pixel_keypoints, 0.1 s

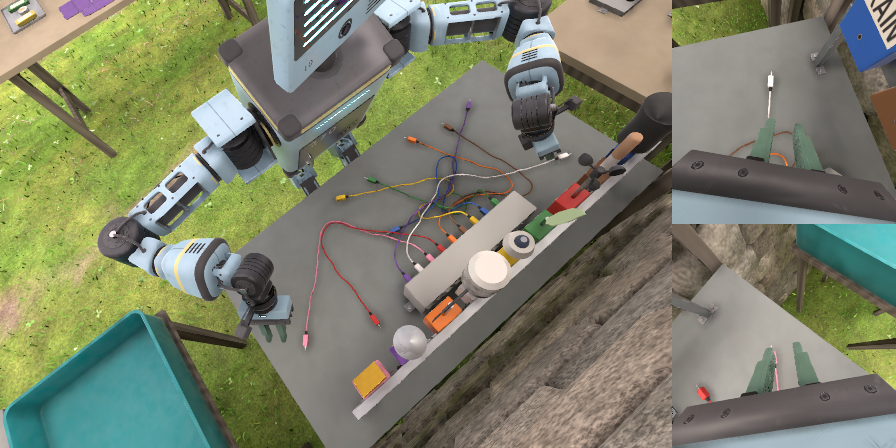R -144 271 828, 13 80 59, -99 5 14, 26. L 563 -197 914, 62 25 74, 14 90 -41, 26. Base. Camera 972, -16 -40 -90

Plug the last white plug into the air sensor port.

R427617501449665501431666501 L716348516727385517718366517
